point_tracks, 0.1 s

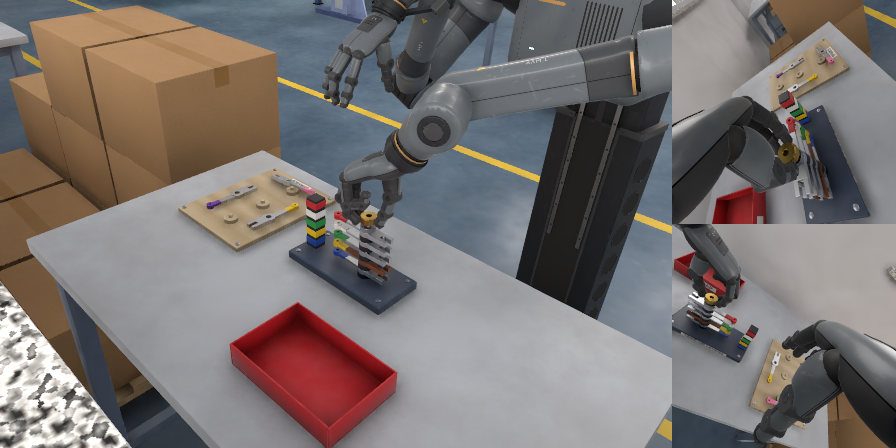R 54 -244 1049, -2 84 55, -79 32 -52, 96, tips 17 -13 122, 29 106 123, 6 107 125, -18 107 121. L 54 -12 906, -2 85 53, 85 29 -44, 22, tips 17 -29 123, 26 -69 125, 6 -66 124, -13 -41 63. Base. Camera 619, 2 -84 -55
0: (367.5, 24.4, 0.983)
1: (387.7, 85.0, 1.079)
2: (339.6, 97.6, 1.019)
3: (0.017, -0.013, 0.122)
4: (0.029, 0.106, 0.123)
5: (0.006, 0.107, 0.125)
6: (-0.018, 0.107, 0.121)
10: (372.3, 146.4, 0.843)
11: (380.1, 219.1, 0.897)
12: (357.0, 211.6, 0.916)
13: (0.017, -0.029, 0.123)
14: (0.026, -0.069, 0.125)
15: (0.006, -0.066, 0.124)
16: (-0.013, -0.041, 0.063)
base: (0.000, 0.000, 0.000)

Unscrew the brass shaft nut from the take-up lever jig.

0: (367.2, 24.2, 0.983)
1: (387.4, 84.8, 1.079)
2: (339.2, 97.4, 1.019)
10: (372.7, 145.4, 0.841)
11: (376.4, 215.6, 0.903)
12: (360.3, 212.6, 0.909)
13: (0.018, -0.043, 0.119)
14: (0.025, -0.063, 0.123)
15: (0.006, -0.059, 0.122)
16: (-0.013, -0.041, 0.060)
